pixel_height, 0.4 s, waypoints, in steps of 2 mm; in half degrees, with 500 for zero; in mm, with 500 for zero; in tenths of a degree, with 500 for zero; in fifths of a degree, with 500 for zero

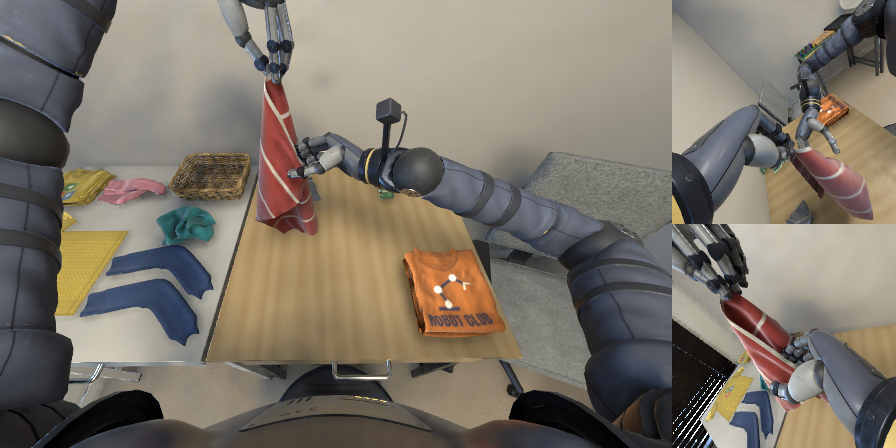R -78 277 359, -94 31 -12, -13 0 99, 33, tips 15 23 125, 21 71 125, 4 71 125, -13 72 122, -27 74 109. L -95 139 400, 17 98 -10, -98 18 7, 0, tips 16 -42 124, 22 -50 126, 5 -47 126, -12 -47 122, -28 -49 109. Base. Head 0 52. Camera 1406, 0 79 61, 100 0 0

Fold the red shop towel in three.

R299173553500496500499t500500500i500500500m500500500l500500500 L273072634500500500501t505463478i497522489m500510494r500499500l500500500 B500500500 E499500
